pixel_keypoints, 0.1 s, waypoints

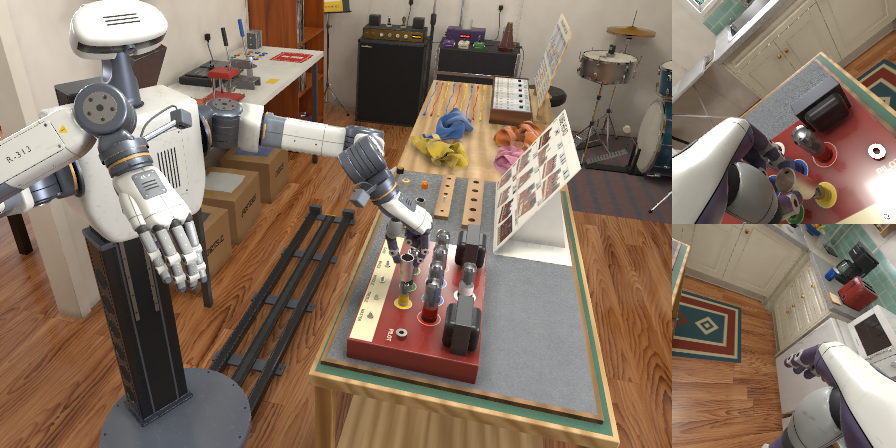R -233 51 788, -2 86 51, 70 38 -61, 96, tips 15 -12 123, 21 106 124, 4 106 125, -13 107 122, -28 104 102. L 144 70 1083, -1 86 51, -97 -14 21, 13, tips 15 -27 124, 15 -63 126, 7 -45 63, -10 -42 56, -22 -42 51. Base. Camera 788, 2 -86 -51

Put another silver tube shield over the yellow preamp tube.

R327441501 L576474501565551500576553502t501489498i502511497m500500500r500500500l500500500 B500501500
